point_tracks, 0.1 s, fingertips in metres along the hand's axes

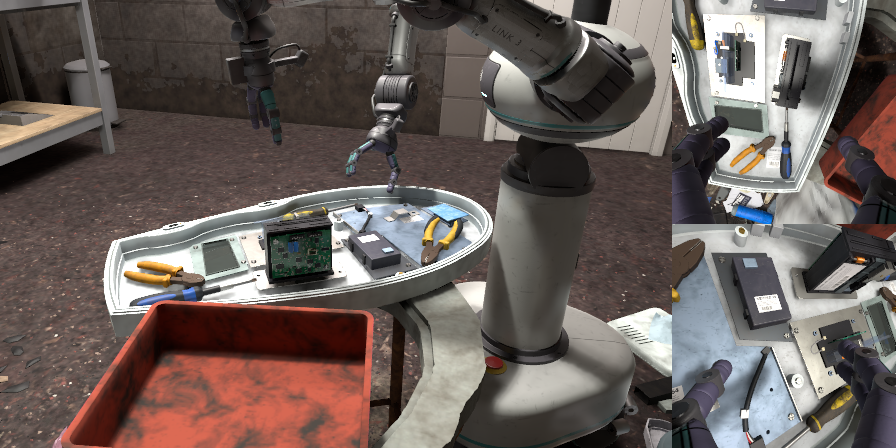R 60 -77 942, -28 92 -25, -88 -35 -31, 66, tips 0 -39 96, 8 38 97, -8 38 97. L -91 -127 739, 10 88 47, 38 40 -83, 68, tips 0 40 96, 8 -39 97, -8 -39 97. Camera 940, 0 -90 -44
0: (388.4, 116.7, 0.972)
1: (391.6, 187.4, 0.955)
2: (348.3, 168.4, 0.928)
3 thumb: (0.000, -0.039, 0.096)
4 index: (0.008, 0.038, 0.097)
5 middle: (-0.008, 0.038, 0.097)
10: (251.9, 35.6, 0.683)
11: (276.9, 137.1, 0.703)
12: (258.9, 120.0, 0.776)
13 thumb: (0.000, 0.040, 0.096)
14 index: (0.008, -0.039, 0.097)
15 middle: (-0.008, -0.039, 0.097)

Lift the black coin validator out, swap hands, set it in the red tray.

0: (391.0, 122.2, 0.963)
1: (390.4, 192.2, 0.934)
2: (345.2, 170.6, 0.921)
5 middle: (-0.008, 0.039, 0.097)
10: (251.9, 35.7, 0.683)
11: (276.8, 137.2, 0.703)
12: (258.9, 120.1, 0.776)
14 index: (0.008, -0.039, 0.096)
15 middle: (-0.008, -0.039, 0.096)
